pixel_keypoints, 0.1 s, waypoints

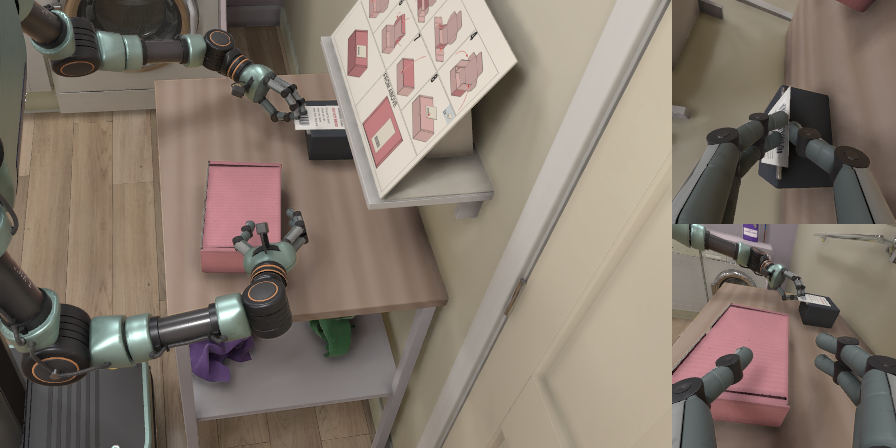R -117 0 1333, -5 -56 83, 98 -17 -6, 60, tips 0 -39 146, 12 38 147, -12 38 147. L -88 -243 1623, 77 63 -13, -40 62 67, 0, tips 0 9 145, 12 -4 146, -12 -8 148. Base. Camera 1967, 10 -64 -76

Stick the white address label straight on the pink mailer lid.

R433557500415503500455493501t500500500i500500500m500500500 L419286500458340500461330500t500495498i500503498m500507497 B499501500
